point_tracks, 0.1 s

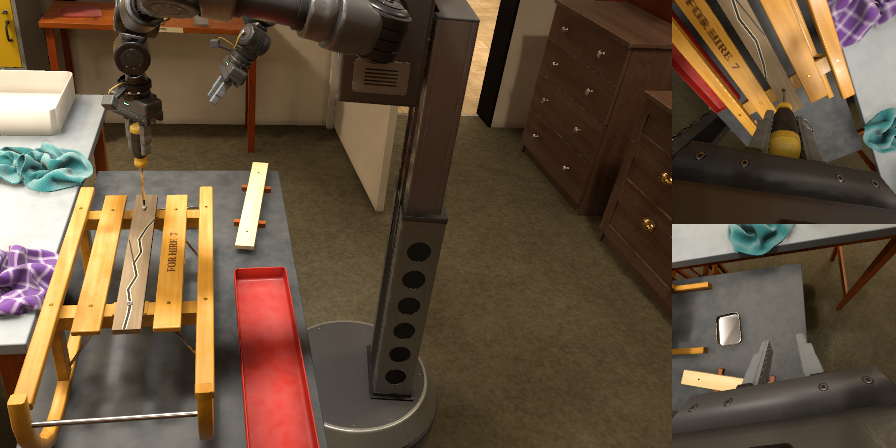R -363 -376 1923, -62 74 27, -30 -54 79, 34. L -431 -170 1424, -9 84 54, -83 -36 43, 29. Base. Camera 1744, 8 -84 -54
0: (235.8, 63.4, 1.890)
1: (214.0, 99.6, 1.901)
2: (211.2, 92.5, 1.944)
10: (134.3, 93.8, 1.359)
11: (130.9, 142.1, 1.434)
12: (146.5, 149.0, 1.414)
base: (0.000, 0.000, 0.000)

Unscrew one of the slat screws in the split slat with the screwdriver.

0: (235.8, 63.3, 1.889)
1: (213.9, 99.6, 1.901)
2: (211.1, 92.5, 1.944)
10: (134.0, 94.1, 1.358)
11: (137.4, 143.8, 1.430)
12: (139.5, 147.8, 1.416)
